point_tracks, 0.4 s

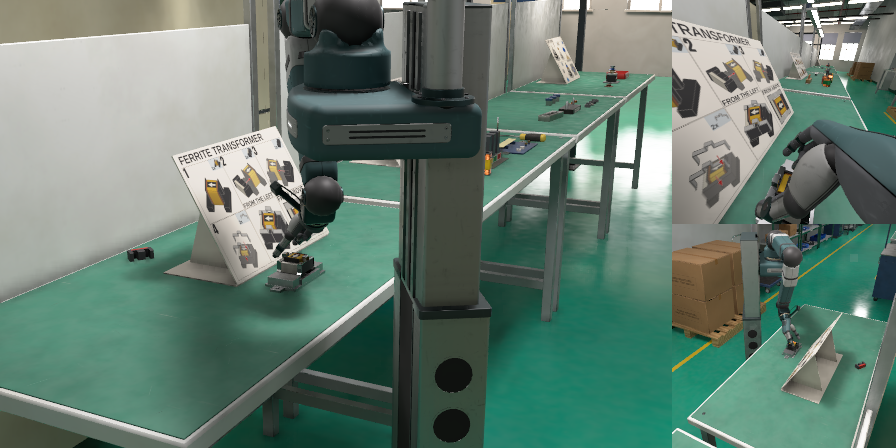R -102 46 1775, -55 68 48, 43 -27 86, 47, tips 15 4 124, 15 89 126, 6 44 78. Base. Camera 608, 0 -96 -28
0: (317.6, 206.1, 1.717)
1: (279.2, 249.6, 1.746)
2: (294.2, 240.4, 1.804)
3: (0.015, 0.004, 0.124)
4: (0.015, 0.089, 0.126)
5: (0.006, 0.044, 0.078)
base: (0.000, 0.000, 0.000)

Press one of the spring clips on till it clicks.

0: (309.6, 190.7, 1.710)
1: (279.6, 241.1, 1.738)
2: (289.6, 228.0, 1.797)
4: (0.015, 0.090, 0.126)
5: (0.006, 0.044, 0.075)
